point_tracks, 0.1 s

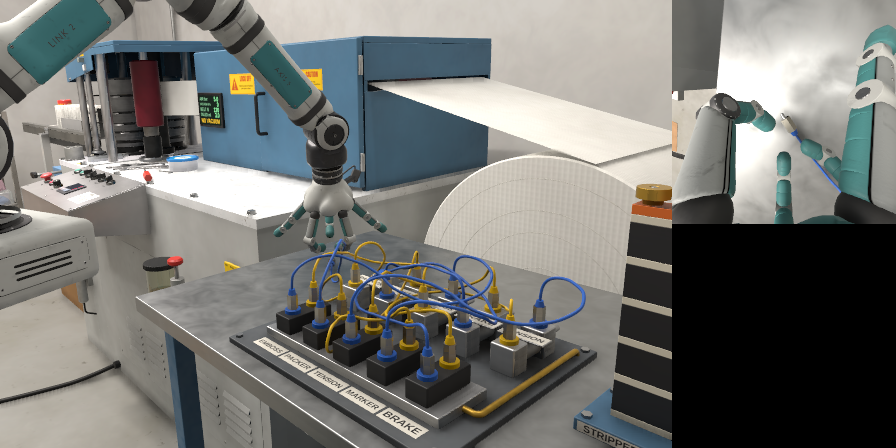R -12 42 1181, 3 87 50, 2 50 -87, 41, tips 0 -29 132, 111 -36 131, 17 23 133, -17 23 133, -109 -36 132. Base. Camera 1189, -3 -97 -26
0: (327.2, 191.2, 1.121)
1: (329.0, 235.5, 1.207)
2: (329.4, 251.0, 1.155)
3: (0.000, -0.029, 0.132)
4: (0.111, -0.036, 0.131)
5: (0.017, 0.023, 0.133)
6: (-0.017, 0.023, 0.133)
7: (-0.109, -0.036, 0.132)
base: (0.000, 0.000, 0.000)

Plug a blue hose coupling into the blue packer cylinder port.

0: (327.6, 200.2, 1.124)
1: (329.9, 243.4, 1.210)
2: (330.0, 259.5, 1.157)
4: (0.113, -0.037, 0.129)
7: (-0.113, -0.037, 0.129)
base: (0.000, 0.000, 0.001)
